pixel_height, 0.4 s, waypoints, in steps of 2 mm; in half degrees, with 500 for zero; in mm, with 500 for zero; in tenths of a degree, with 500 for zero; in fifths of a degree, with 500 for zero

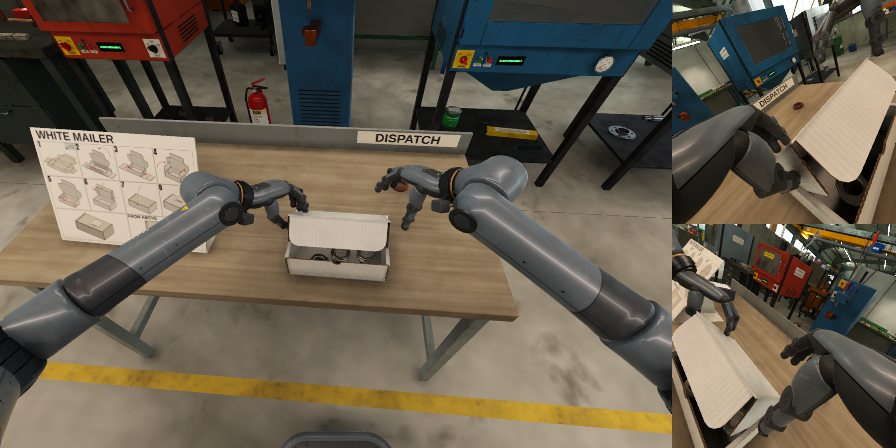R 128 466 447, -34 94 9, -41 -24 88, 88, tips 17 -6 124, 28 97 125, 6 99 125, -17 99 121. L -102 533 473, 36 93 4, -57 25 -78, 39, tips 17 -20 123, 26 -76 125, 6 -75 125, -15 -75 121. Base. Head 0 50. Camera 1464, 0 77 64, 100 0 0

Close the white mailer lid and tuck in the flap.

R380199508498514489508t500493498i500509499m500507500r499507500 L293215465499499501499t500501501i500503500m500500500r500500500 B500500500 E501500
